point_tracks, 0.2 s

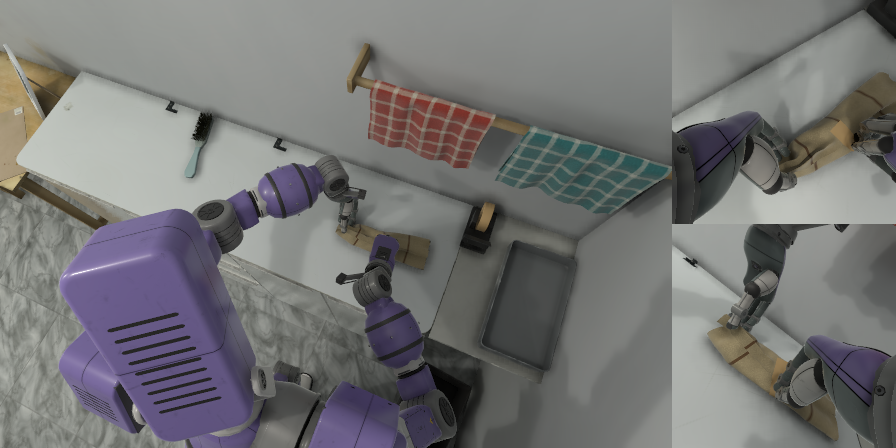R 126 78 1185, 15 17 97, 28 -95 12, 0, tips 14 40 124, 21 47 125, 4 48 125, -13 47 122. L 31 3 1203, -5 86 52, -37 46 -81, 26, tips 15 -26 124, 21 -67 125, 4 -67 125, -13 -67 122. Base. Camera 1965, -8 -36 -93
0: (378.7, 246.1, 1.068)
1: (379.8, 254.6, 1.184)
2: (381.7, 247.7, 1.186)
3: (0.014, 0.040, 0.124)
4: (0.021, 0.047, 0.125)
5: (0.004, 0.048, 0.125)
6: (-0.013, 0.047, 0.122)
10: (348.9, 185.4, 1.141)
11: (343.1, 227.8, 1.185)
12: (348.8, 220.2, 1.222)
13: (0.015, -0.026, 0.124)
14: (0.021, -0.067, 0.125)
15: (0.004, -0.067, 0.125)
16: (-0.013, -0.067, 0.122)
base: (0.000, 0.000, 0.000)

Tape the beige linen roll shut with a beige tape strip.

0: (378.8, 244.9, 1.059)
1: (379.9, 253.5, 1.175)
2: (381.8, 246.5, 1.177)
3: (0.015, 0.045, 0.123)
4: (0.021, 0.044, 0.124)
5: (0.004, 0.047, 0.125)
10: (348.5, 181.5, 1.133)
11: (342.8, 224.4, 1.177)
12: (348.5, 216.9, 1.213)
13: (0.015, -0.027, 0.124)
14: (0.021, -0.068, 0.125)
15: (0.004, -0.066, 0.125)
